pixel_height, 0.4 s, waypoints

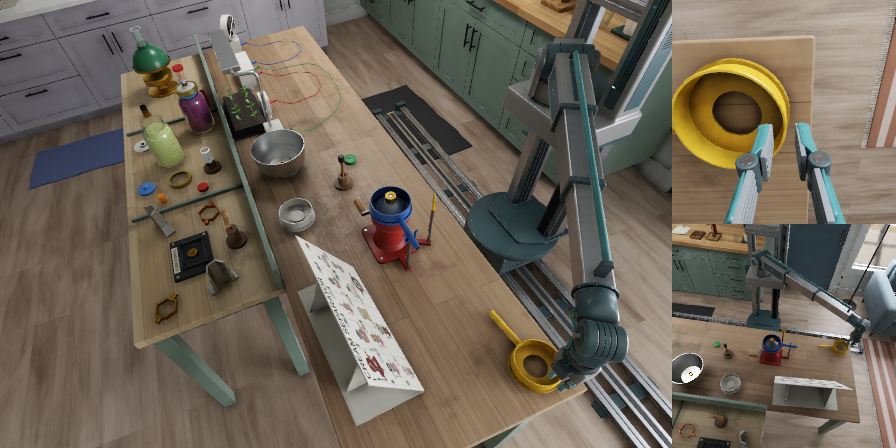R 436 999 307, 0 100 0, 36 0 -93, 20. Camera 1071, -7 77 63, 100 9 0

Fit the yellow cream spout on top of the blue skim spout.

R554383041
